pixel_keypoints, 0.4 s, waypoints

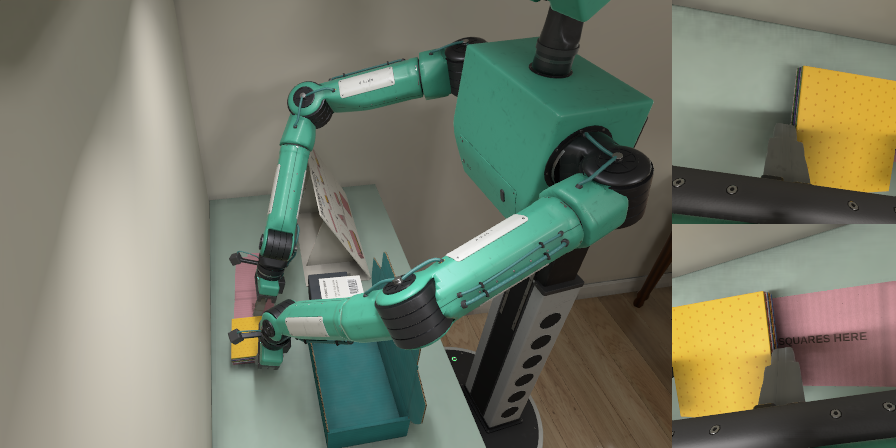R -205 233 1359, -29 87 40, -20 -46 87, 0. L -183 327 1250, -35 59 73, -7 -79 61, 0. Base. Camera 1114, 2 -76 -65

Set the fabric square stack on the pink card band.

R428540546419599544418592544 L432622555420650552420661552 B500500500
